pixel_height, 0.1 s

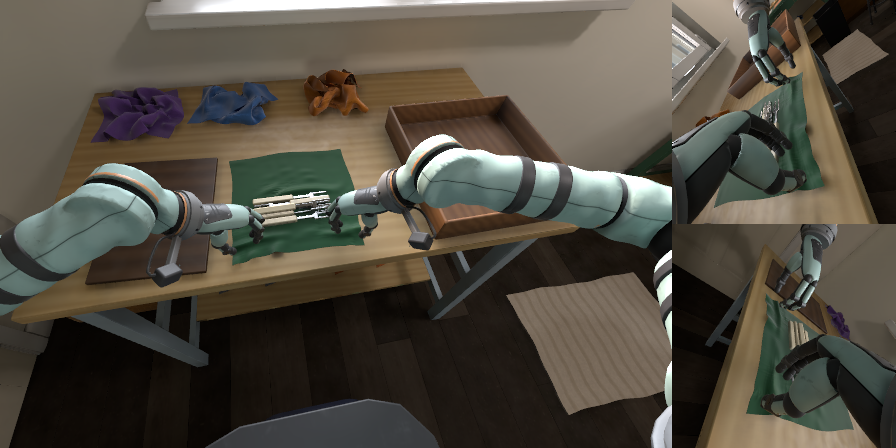R 47 451 278, -2 100 1, -96 -3 28, 31, tips 13 18 105, 18 61 106, 3 62 105. L -136 451 246, 3 100 1, -80 3 -60, 29, tips 13 -19 104, 18 -60 105, 3 -61 105. Base. Camera 488, 4 84 54, 100 -5 0

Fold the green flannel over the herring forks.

R349230035500486500501t500500500i500500500m500500500 L243243036500514500501t500500500i500500500m501500500 B500500500
